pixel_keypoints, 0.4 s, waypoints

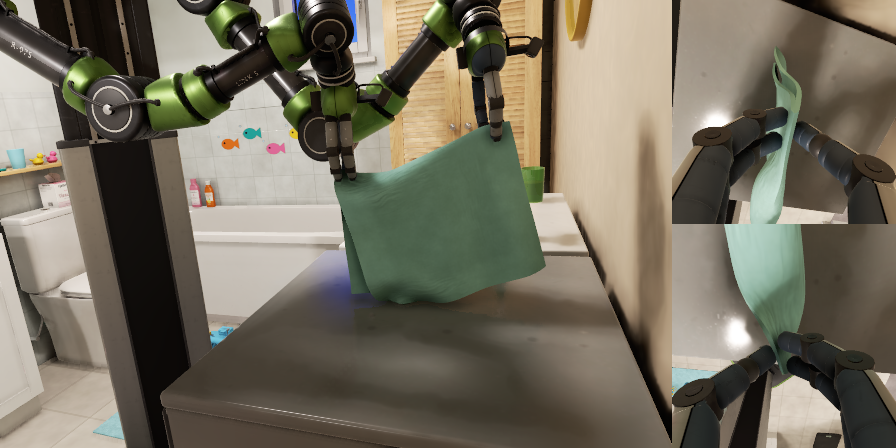R 16 -88 796, 9 97 24, -15 25 -95, 4, tips 0 -14 145, 12 4 146, -12 9 146. L 246 -145 744, 16 98 15, -16 17 -97, 4, tips 0 15 145, 12 -5 146, -12 -8 146. Camera 1191, -9 -97 -25

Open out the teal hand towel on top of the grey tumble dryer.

R501310499509418497507421503t500505498i500495498m500497499 L647241498657358502655359496t500493498i500505498m500503499
